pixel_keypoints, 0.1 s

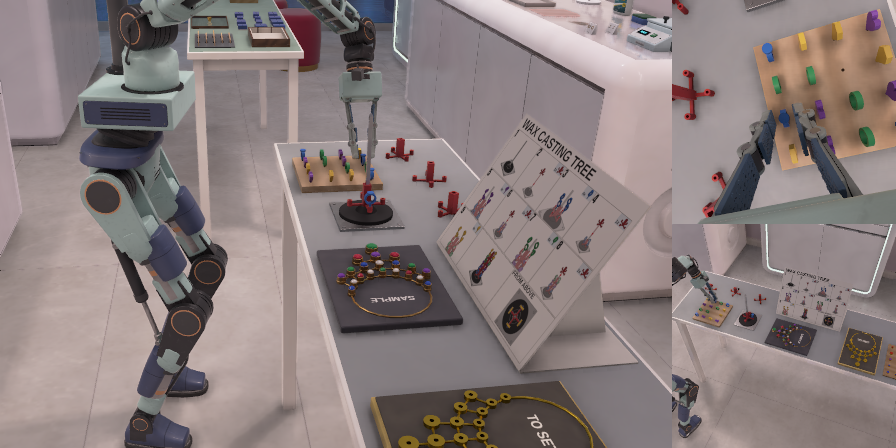R 65 -178 1774, 5 100 1, -99 5 -16, 26. Base. Camera 658, 3 -90 -43

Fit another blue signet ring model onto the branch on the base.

R524314500532388499520389501 B500500500
